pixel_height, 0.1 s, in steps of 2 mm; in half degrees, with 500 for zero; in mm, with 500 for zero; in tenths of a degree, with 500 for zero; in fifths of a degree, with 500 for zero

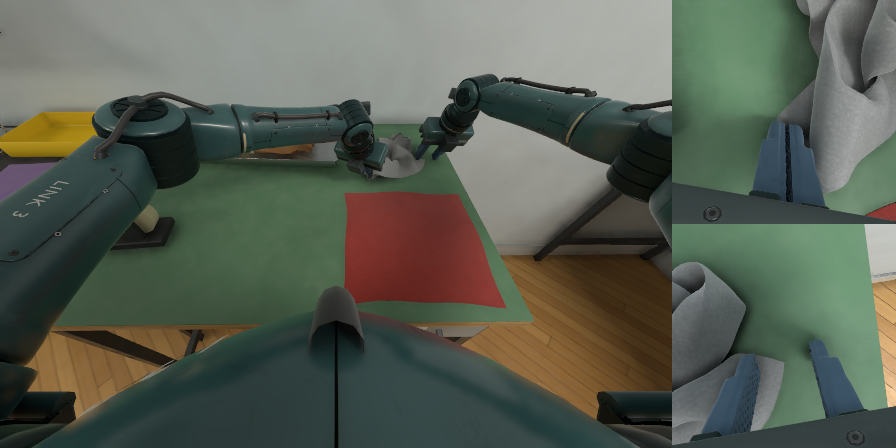R 255 390 581, -11 92 37, 99 9 9, 40. L 81 391 519, 25 84 48, 89 0 -46, 1. Base. Head 0 50. Camera 1228, 0 77 64, 100 0 0

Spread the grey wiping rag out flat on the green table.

R426154419500500500500 L365169416499500500499 B500500500 E501500
